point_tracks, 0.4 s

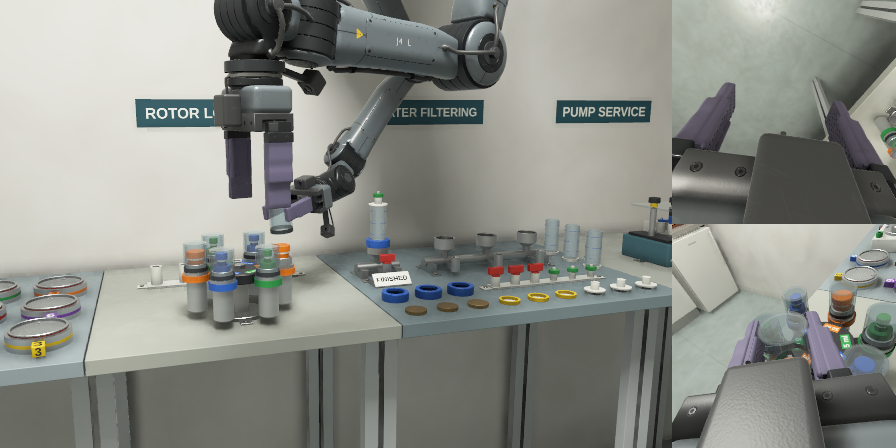R -113 -23 1229, -55 32 -77, -83 -7 56, 45. L -93 -37 733, 0 98 18, -53 -15 83, 94. Base. Camera 394, 0 -98 -18
0: (312.7, 194.0, 1.322)
1: (290.9, 212.4, 1.211)
2: (265.7, 210.4, 1.247)
10: (254.4, 88.6, 0.712)
11: (237.9, 187.2, 0.781)
12: (279.0, 197.3, 0.686)
base: (0.000, 0.000, 0.000)

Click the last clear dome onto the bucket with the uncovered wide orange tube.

0: (313.8, 204.6, 1.318)
1: (290.4, 219.0, 1.207)
2: (268.9, 216.6, 1.236)
10: (254.3, 88.5, 0.712)
11: (237.8, 187.1, 0.781)
12: (278.9, 197.2, 0.686)
